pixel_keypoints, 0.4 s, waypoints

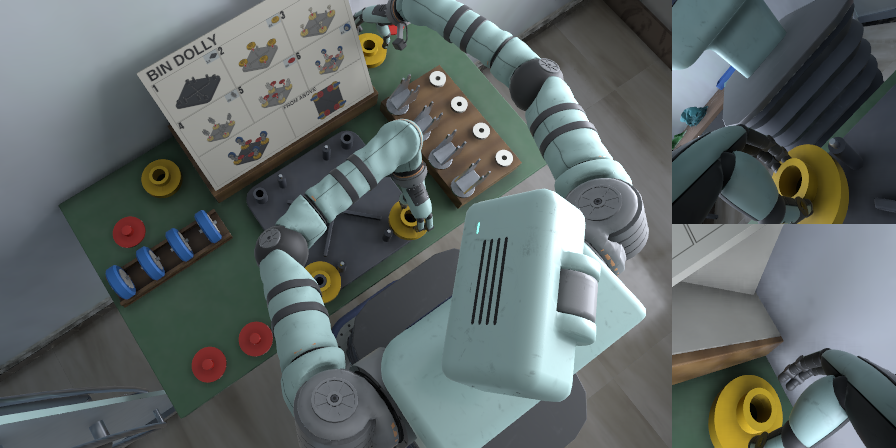R 84 -438 1189, -1 27 96, -84 -53 14, 60, tips 12 3 104, 20 76 105, 6 76 105. L 158 -16 1052, 0 27 96, -57 -79 22, 34, tips 13 -15 104, 19 -62 105, 5 -61 105. Base. Camera 1089, 0 -26 -96

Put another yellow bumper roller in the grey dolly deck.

R537175512546238511520216510t500502500i500499500m500499500 L583463514568479510579501514t502476494i499514497m500513496 B500500500
